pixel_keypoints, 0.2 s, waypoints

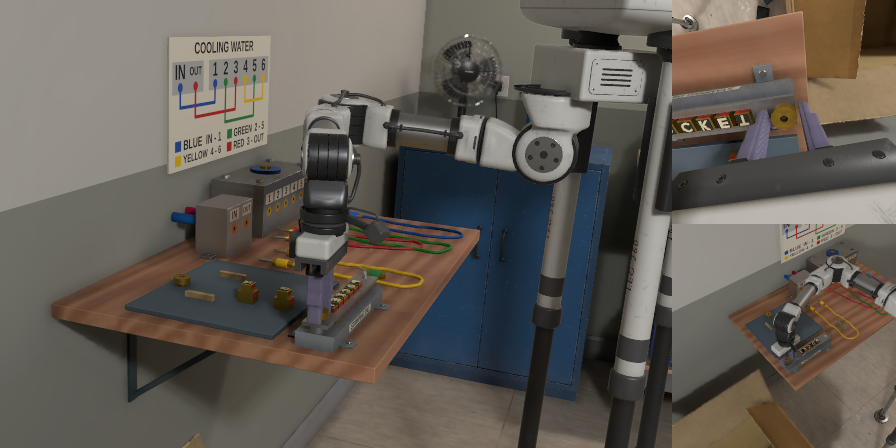R -24 124 1160, -5 97 26, -26 23 -94, 36. Base. Camera 470, 6 -97 -25

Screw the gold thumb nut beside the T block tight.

R487508500487619495478635504 B501500500
